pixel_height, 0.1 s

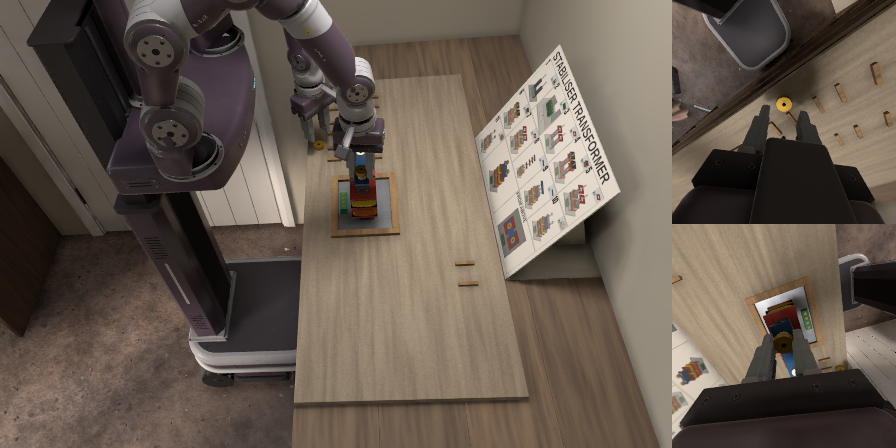R -20 838 803, 0 100 0, -99 0 15, 26. L -128 932 1035, 0 100 0, 71 0 70, 40. Base. Camera 1007, -7 78 62, 100 9 0

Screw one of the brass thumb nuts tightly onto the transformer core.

R360168169501557501474 L316130075 B500500500
